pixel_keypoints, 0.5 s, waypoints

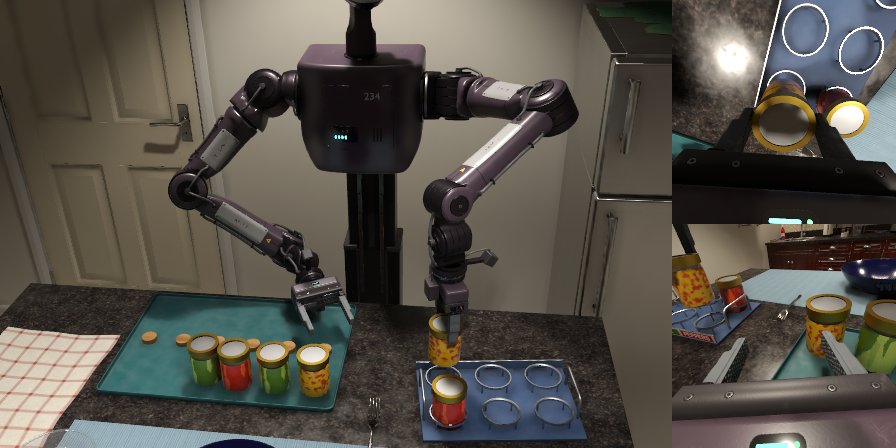R -13 222 1647, 34 63 -70, -94 21 -27, 84. L 226 206 1507, 4 86 50, 19 49 -85, 69. Base. Camera 1101, -4 -87 -49

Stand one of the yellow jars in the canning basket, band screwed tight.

R488607486506667472463667493 L712615439715709444696672439 B500500500
